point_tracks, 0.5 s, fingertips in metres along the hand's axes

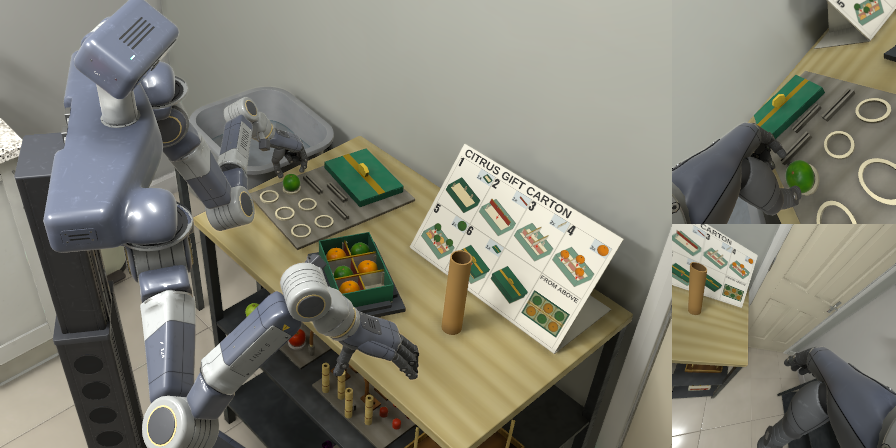R 63 238 1406, -1 76 65, 99 -9 12, 96, tips 15 -12 123, 21 106 124, 4 106 125, -13 107 122, -28 104 102. L -121 -144 2278, 3 75 66, -94 25 -24, 28, tips 15 -17 125, 15 -76 126, 6 -44 74, -10 -40 66, -21 -39 60. Base. Camera 2335, 0 -76 -65
0: (375.6, 315.7, 1.328)
1: (338.5, 368.9, 1.399)
2: (406.6, 361.0, 1.413)
3 thumb: (0.015, -0.012, 0.123)
4 index: (0.021, 0.106, 0.124)
5 middle: (0.004, 0.106, 0.125)
6 ring: (-0.013, 0.107, 0.122)
7 little: (-0.028, 0.104, 0.102)
10: (287.1, 133.7, 2.198)
11: (281.9, 172.0, 2.272)
12: (298.7, 167.8, 2.283)
13 thumb: (0.015, -0.017, 0.125)
14 index: (0.015, -0.076, 0.126)
15 middle: (0.006, -0.044, 0.074)
16 ring: (-0.010, -0.040, 0.066)
17 little: (-0.021, -0.039, 0.060)
base: (0.000, 0.000, 0.000)

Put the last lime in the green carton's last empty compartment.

0: (375.3, 315.5, 1.328)
1: (338.4, 368.8, 1.399)
2: (406.5, 360.9, 1.413)
10: (286.9, 138.9, 2.207)
11: (281.0, 177.0, 2.281)
12: (299.1, 172.5, 2.293)
13 thumb: (0.015, -0.014, 0.125)
14 index: (0.015, -0.079, 0.126)
15 middle: (0.006, -0.044, 0.073)
